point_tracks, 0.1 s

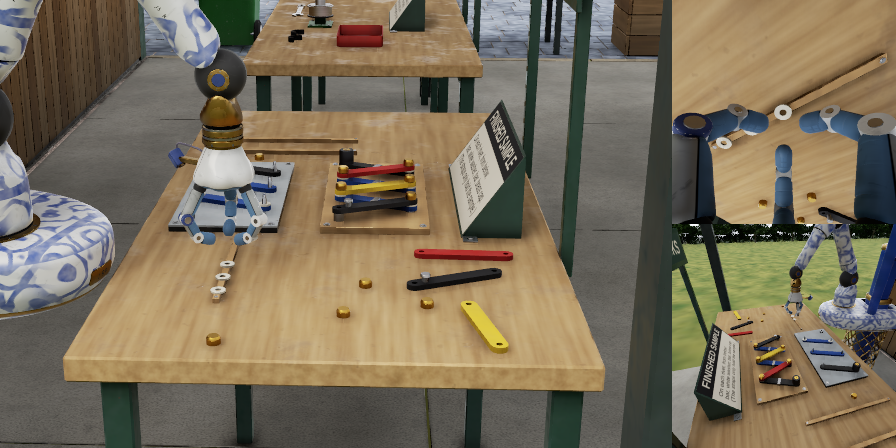R -164 25 1673, 0 94 34, 89 -15 43, 34, tips 0 -25 132, 21 13 133, -22 12 133. Base. Camera 1491, 0 -94 -34
0: (222.7, 162.7, 1.633)
1: (208.4, 242.6, 1.662)
2: (242.0, 236.9, 1.685)
3: (0.000, -0.025, 0.132)
4: (0.021, 0.013, 0.133)
5: (-0.022, 0.012, 0.133)
base: (0.000, 0.000, 0.000)

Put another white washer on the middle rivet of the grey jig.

0: (222.5, 165.7, 1.633)
1: (208.8, 245.7, 1.662)
2: (242.5, 239.9, 1.685)
4: (0.021, 0.012, 0.133)
5: (-0.021, 0.012, 0.132)
